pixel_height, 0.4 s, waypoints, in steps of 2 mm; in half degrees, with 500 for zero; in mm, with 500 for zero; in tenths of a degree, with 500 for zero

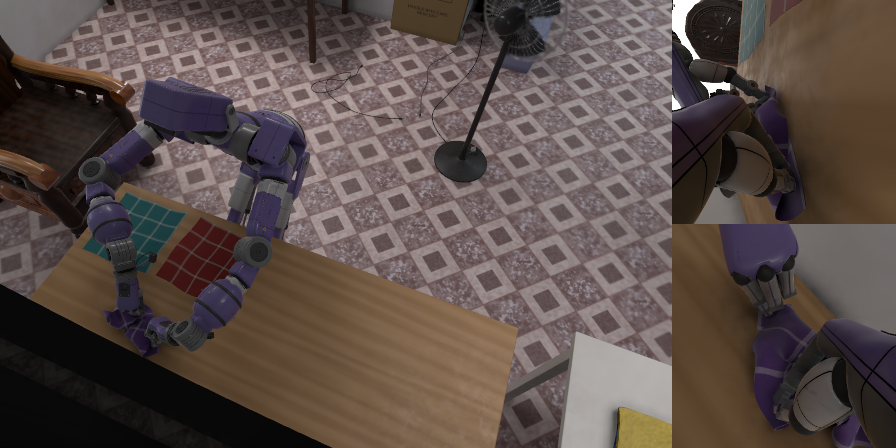R -600 1371 507, 0 100 0, -1 0 -100, 0, tips 14 44 122, 17 52 123, 7 45 63, -10 43 56. L -535 1370 397, -54 76 -36, 56 0 -83, 0, tips 13 -45 125, 16 -53 126, 7 -44 66, -10 -41 58. Base. Camera 2184, 1 86 52, 100 -1 0

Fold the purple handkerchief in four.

R141308406500500500500t504520491i504480490m500500501r500500500 L155342406501500500501t506471486i507532483m500499497r500498498 B500500500
